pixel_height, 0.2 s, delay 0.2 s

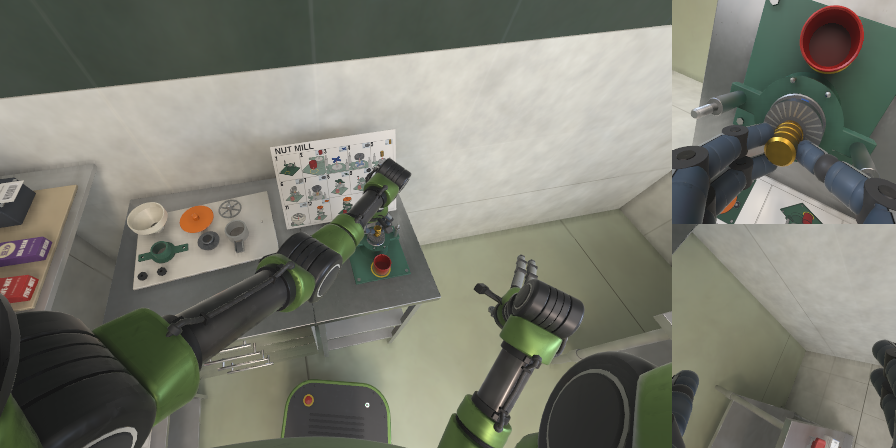R 414 671 255, 42 62 66, 33 -78 53, 126, tips 0 -75 146, 12 74 147, -12 74 147. L 130 794 499, 22 97 11, -87 25 -43, 13, tips 0 16 144, 12 -16 147, -12 -11 145. Base. Camera 918, 0 84 54, 100 0 0

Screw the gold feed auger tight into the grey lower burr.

R508287246500500500500t500500500i500500500m500500500 L377227125500624501487t500490496i500511496m500506498 B500500500
